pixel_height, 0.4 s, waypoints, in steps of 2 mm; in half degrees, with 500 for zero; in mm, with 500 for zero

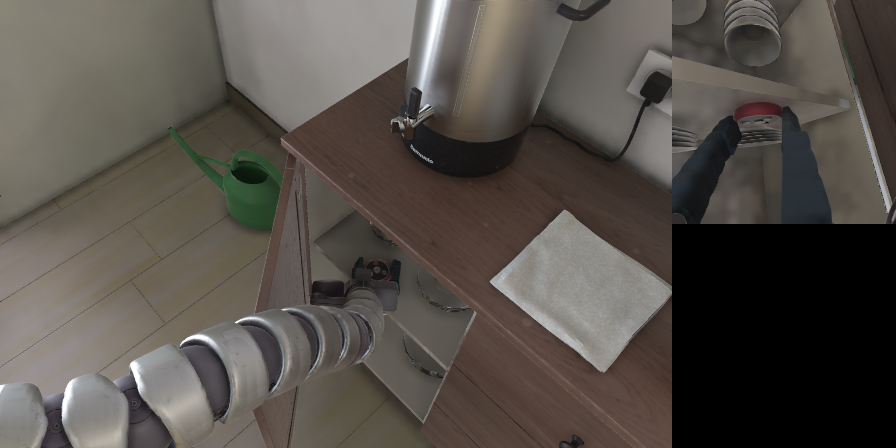R 69 1098 658, 6 61 79, -100 1 7, 64. Camera 1553, 1 82 58, 100 -1 0

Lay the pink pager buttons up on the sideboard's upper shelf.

R361265226500501501515
